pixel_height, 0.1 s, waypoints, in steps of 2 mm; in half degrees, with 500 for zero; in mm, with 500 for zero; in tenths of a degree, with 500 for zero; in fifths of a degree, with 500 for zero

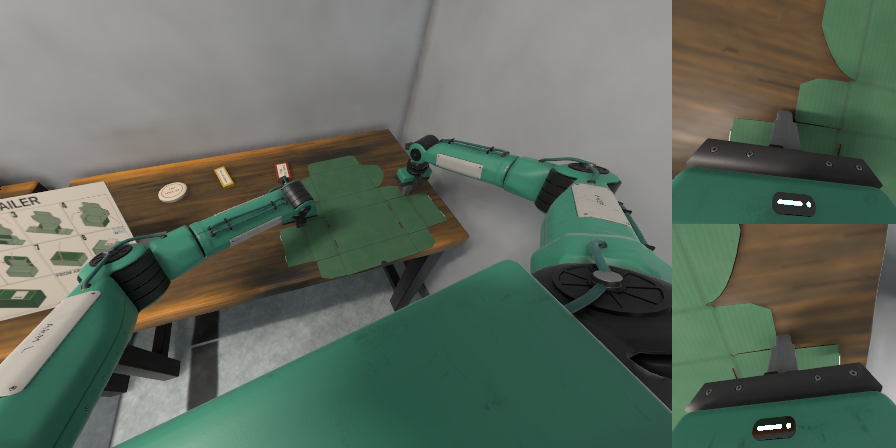R 265 652 659, -4 99 12, 94 -1 33, 0. L -129 650 517, -12 92 37, 95 -1 33, 0. Base. Head -24 52. Camera 1445, 0 79 61, 100 0 0

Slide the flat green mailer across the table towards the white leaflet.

R403197397502497502500 L294227398497500500500 B500499500 E501500
